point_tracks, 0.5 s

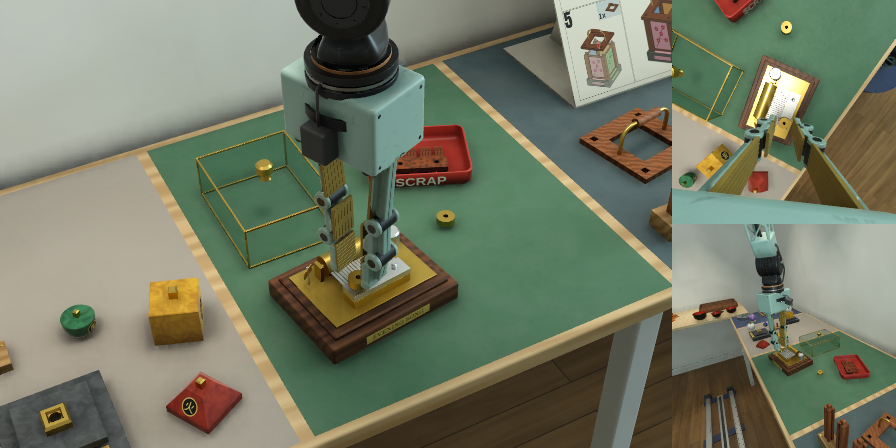R 24 36 1119, 4 75 66, 75 41 -51, 32. Camera 862, -4 -75 -66
0: (354.0, 170.2, 1.040)
1: (339.2, 245.6, 1.132)
2: (375.0, 265.6, 1.106)

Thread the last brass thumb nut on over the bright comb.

0: (383.6, 127.7, 1.064)
1: (361.8, 213.7, 1.145)
2: (407.5, 214.8, 1.141)
